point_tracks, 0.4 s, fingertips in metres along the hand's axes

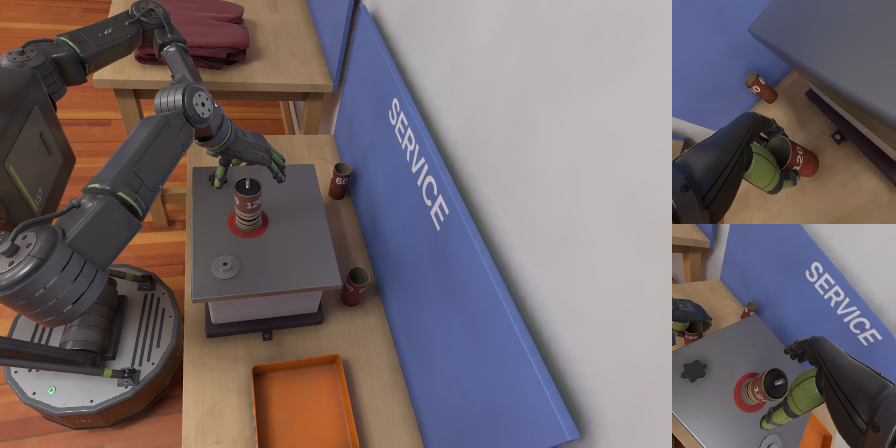R -175 -93 812, -17 61 77, 87 -28 41, 96, tips 15 -11 123, 21 104 124, 3 104 126, -13 105 122, -27 102 104. L -244 -137 1177, -17 61 78, -98 -2 -20, 47, tips 15 -17 124, 21 -79 125, 4 -79 125, -13 -73 122, -28 -75 109. Base. Camera 957, 16 -61 -77
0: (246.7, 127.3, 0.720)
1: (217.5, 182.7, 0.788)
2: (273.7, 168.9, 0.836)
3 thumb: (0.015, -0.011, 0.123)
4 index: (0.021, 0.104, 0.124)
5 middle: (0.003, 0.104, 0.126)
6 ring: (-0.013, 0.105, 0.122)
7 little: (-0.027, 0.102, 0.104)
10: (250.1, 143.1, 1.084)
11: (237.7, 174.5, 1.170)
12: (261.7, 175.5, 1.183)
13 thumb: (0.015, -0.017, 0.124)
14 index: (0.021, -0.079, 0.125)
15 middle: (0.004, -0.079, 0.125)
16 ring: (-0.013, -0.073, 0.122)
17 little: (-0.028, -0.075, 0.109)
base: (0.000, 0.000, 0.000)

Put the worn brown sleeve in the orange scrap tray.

0: (246.6, 137.5, 0.737)
1: (224.8, 189.3, 0.811)
2: (268.1, 178.1, 0.848)
3 thumb: (0.015, 0.004, 0.124)
4 index: (0.021, 0.088, 0.126)
5 middle: (0.004, 0.092, 0.126)
6 ring: (-0.013, 0.091, 0.122)
7 little: (-0.027, 0.089, 0.109)
10: (250.1, 143.2, 1.084)
11: (240.4, 174.7, 1.172)
12: (259.0, 175.4, 1.183)
13 thumb: (0.015, -0.034, 0.121)
14 index: (0.021, -0.070, 0.124)
15 middle: (0.004, -0.072, 0.124)
16 ring: (-0.013, -0.074, 0.122)
17 little: (-0.028, -0.076, 0.109)
